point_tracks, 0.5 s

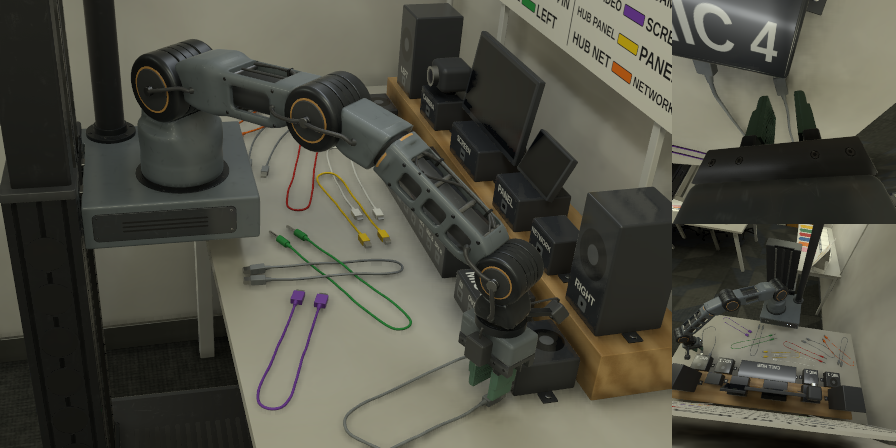R 220 224 1284, -4 86 52, 61 43 -67, 27. Base. Camera 889, 4 -86 -51
0: (500.9, 312.2, 1.222)
1: (477.6, 371.1, 1.300)
2: (501.2, 389.1, 1.268)
base: (0.000, 0.000, 0.000)

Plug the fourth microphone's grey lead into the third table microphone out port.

0: (497.2, 329.3, 1.235)
1: (474.2, 386.6, 1.313)
2: (497.8, 404.6, 1.282)
